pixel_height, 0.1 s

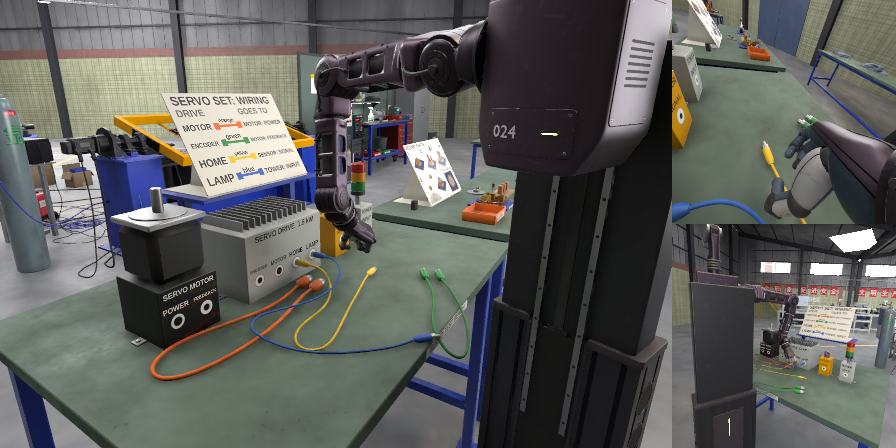R 47 379 1011, -18 91 38, 96 8 27, 17, tips 14 19 91, 14 60 91, 5 36 62, -8 34 55, -18 33 50. Base. Camera 471, 0 29 96, 100 1 0

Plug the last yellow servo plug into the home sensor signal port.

R358254079504535496501t500500499i500500500m500500500r500500499l501500500 B500500500
